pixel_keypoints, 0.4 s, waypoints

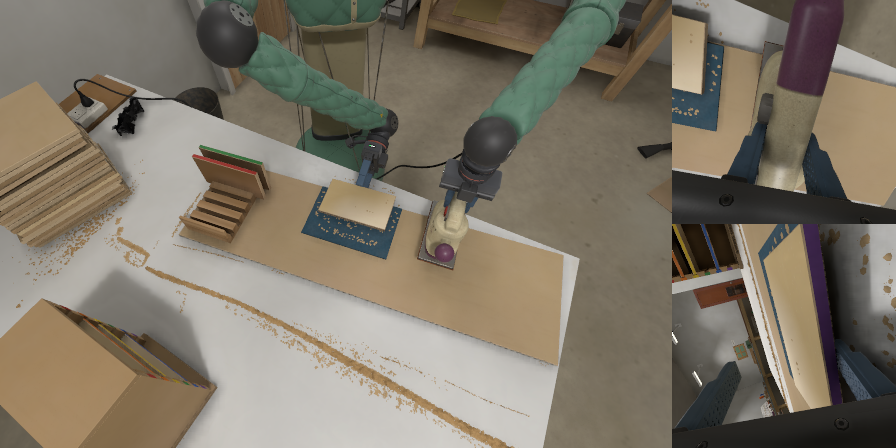R 74 -106 992, -33 93 -16, 14 21 97, 90. L 282 -46 798, 3 49 87, 94 29 -19, 34. Base. Camera 1669, -3 -49 -87

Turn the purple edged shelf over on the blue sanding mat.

R537388497524440530525447466 L637420494630471496611463494 B500500500
